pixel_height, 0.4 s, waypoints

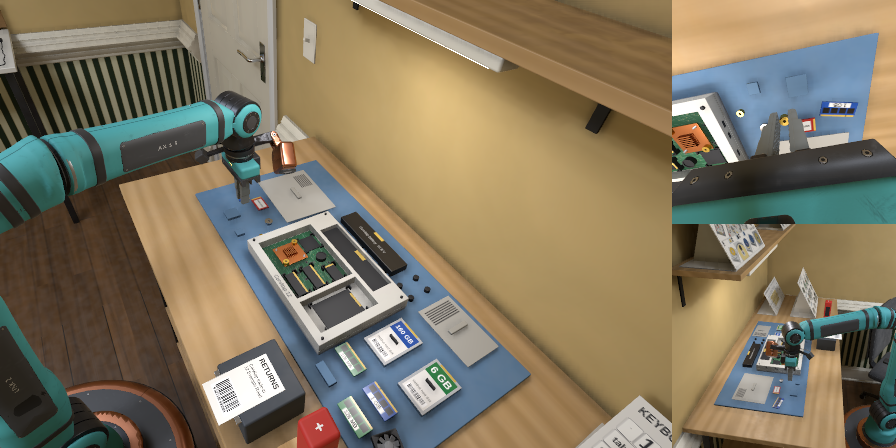R -178 659 810, -1 100 1, -58 -1 82, 13. Base. Camera 743, 6 67 74, 100 -8 0

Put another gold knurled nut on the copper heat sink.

R266225082499504499496
